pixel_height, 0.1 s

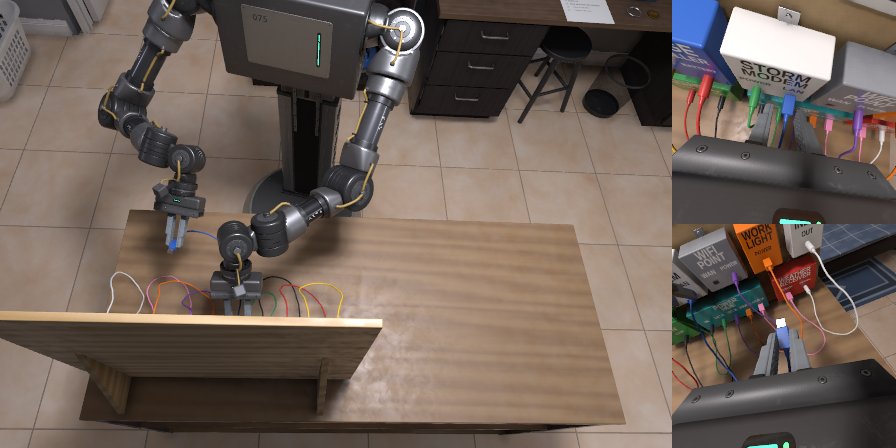R -335 1053 479, -16 59 -79, -98 0 20, 16. L -158 1063 286, 0 79 -61, -100 0 -1, 30. Base. Camera 1261, 6 89 46, 100 -7 0

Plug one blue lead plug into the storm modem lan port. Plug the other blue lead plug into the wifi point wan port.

R183255208506493500484 L252304225488498500500 B500500500
